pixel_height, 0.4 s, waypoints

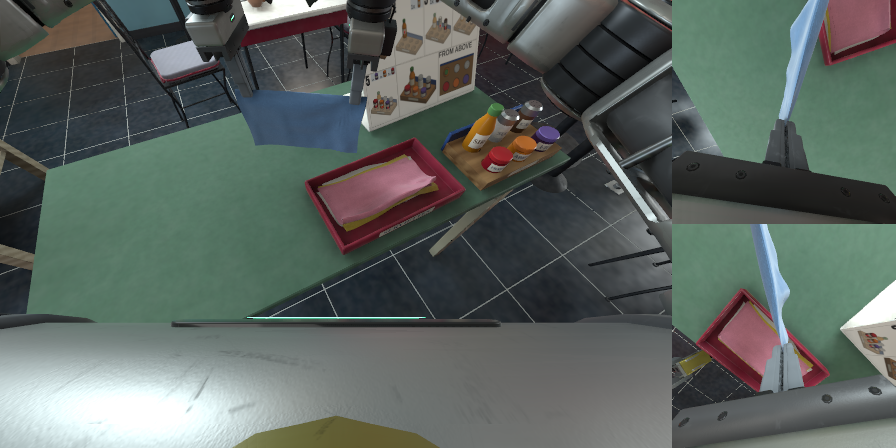R 37 261 416, -7 100 0, 8 1 100, 2. L -175 262 440, 7 100 -1, -7 -1 -100, 2. Base. Head 0 62. Camera 461, 0 88 47, 100 0 0

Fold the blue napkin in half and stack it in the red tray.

R355095200500500500501 L245087199500500500501 B500500500
